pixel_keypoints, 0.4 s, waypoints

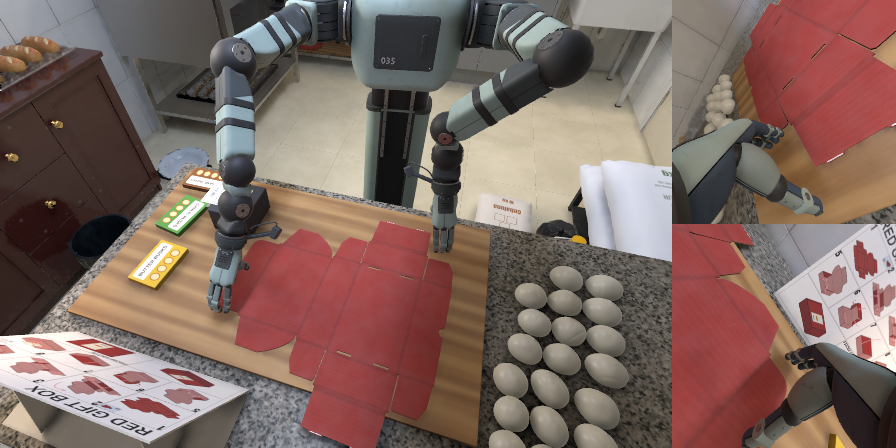R -226 144 844, -3 60 80, -30 76 -58, 81, tips 13 -17 100, 17 92 103, 3 95 102, -11 96 99. L 252 18 938, 14 50 86, 7 -87 49, 81, tips 13 11 103, 18 -90 104, 3 -90 105, -11 -90 102. Base. Camera 1514, -2 -67 -75

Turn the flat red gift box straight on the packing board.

R391561521t500500500i500504498m500500500r500500500 L601478514596491512597542512t500500500i500500500m500500500r500500500 B500500500
